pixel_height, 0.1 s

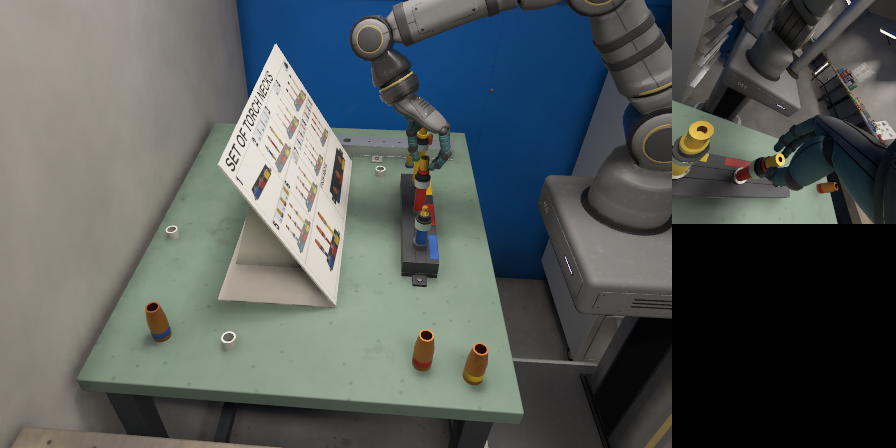R 151 472 735, 0 100 0, 82 0 -57, 21, tips 12 23 104, 20 56 105, 5 56 106. Base. Camera 627, 0 64 77, 100 0 0

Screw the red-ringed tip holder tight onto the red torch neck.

R424158155500500500491t500504500i500495500m500494499 B500500500
